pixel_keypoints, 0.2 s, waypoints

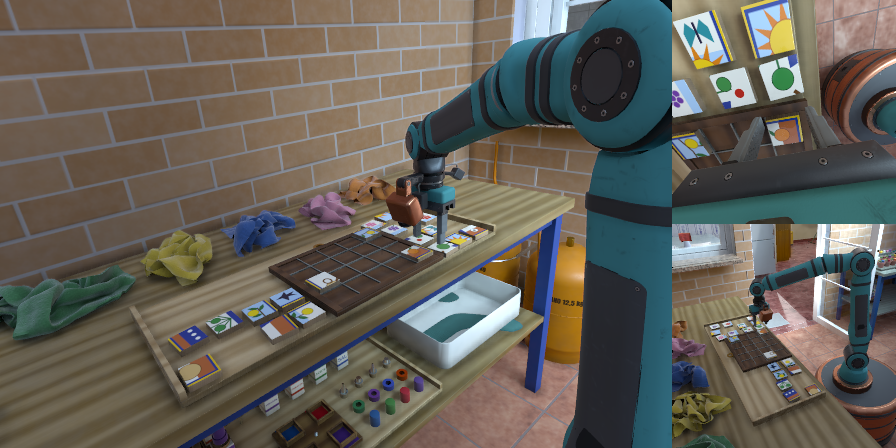R 220 25 935, 9 93 36, 64 23 -73, 58. Camera 457, -9 -93 -37

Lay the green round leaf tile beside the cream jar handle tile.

R603443522589509519616521522
